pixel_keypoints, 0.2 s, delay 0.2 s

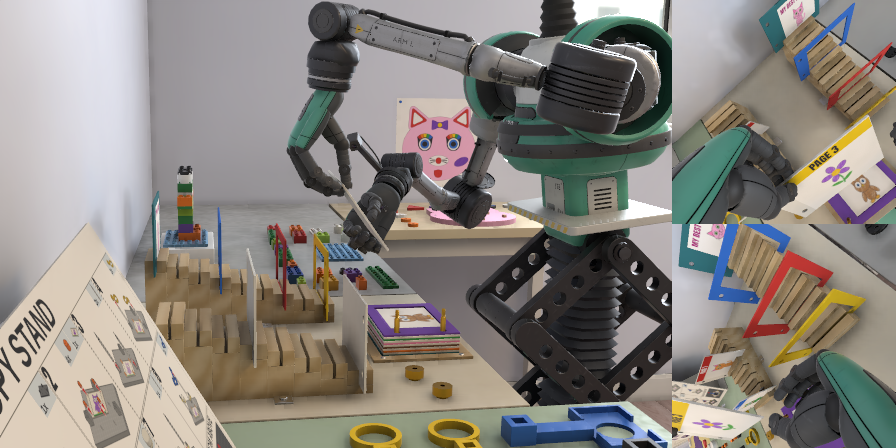R 48 0 1305, 1 19 -98, -63 76 14, 14, tips 15 32 124, 21 62 126, 4 61 126, -13 62 122, -27 64 109. L 6 -57 1114, 50 83 26, 87 -49 -9, 0, tips 16 -40 124, 21 -53 125, 4 -52 125, -12 -52 121, -28 -50 109. Base. Camera 391, 1 -98 -17

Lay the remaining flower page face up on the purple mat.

R514464494530458494512481490t500500500i500500500r500500500 L471349521525442520512457521t501486495i499508497m500504498r500500500l500500500
